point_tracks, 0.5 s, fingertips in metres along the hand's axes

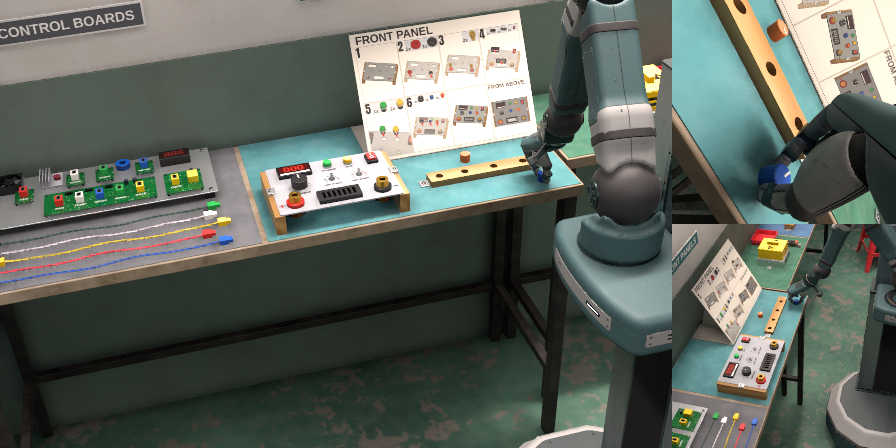R 460 -111 2080, 31 72 62, -42 -48 77, 8, tips 16 31 124, 15 64 126, 7 44 63. Base. Camera 1117, -6 -83 -56
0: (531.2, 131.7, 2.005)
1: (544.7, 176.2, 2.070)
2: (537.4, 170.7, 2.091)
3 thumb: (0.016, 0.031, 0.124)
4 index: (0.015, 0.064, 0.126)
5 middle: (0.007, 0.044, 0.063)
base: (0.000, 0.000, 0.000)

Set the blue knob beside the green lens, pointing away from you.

0: (526.2, 125.9, 1.996)
1: (538.7, 169.9, 2.063)
2: (533.3, 166.0, 2.079)
3 thumb: (0.016, 0.051, 0.117)
4 index: (0.019, 0.042, 0.118)
5 middle: (0.007, 0.045, 0.063)
